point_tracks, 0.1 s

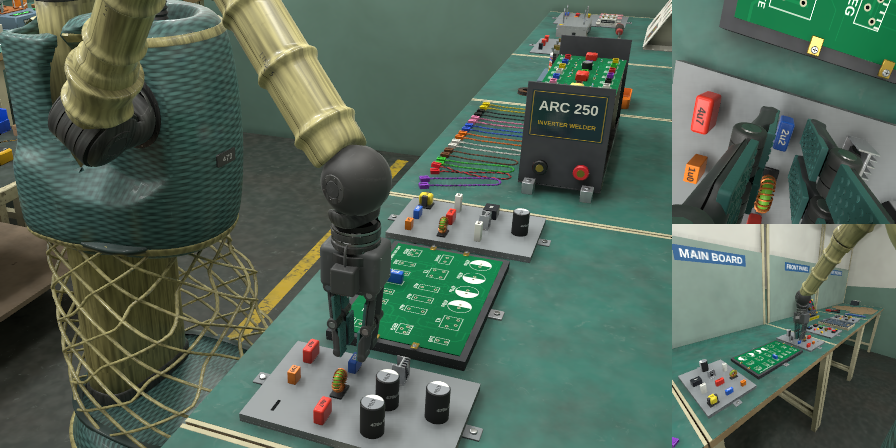R 26 155 1044, 1 90 43, 93 16 -34, 20. Base. Camera 639, 0 -90 -43
0: (354.8, 259.2, 0.992)
1: (340.6, 334.4, 1.051)
2: (368.4, 340.6, 1.037)
base: (0.000, 0.000, 0.000)

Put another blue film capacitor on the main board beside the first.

0: (354.7, 266.4, 0.997)
1: (340.5, 340.9, 1.055)
2: (368.3, 347.2, 1.041)
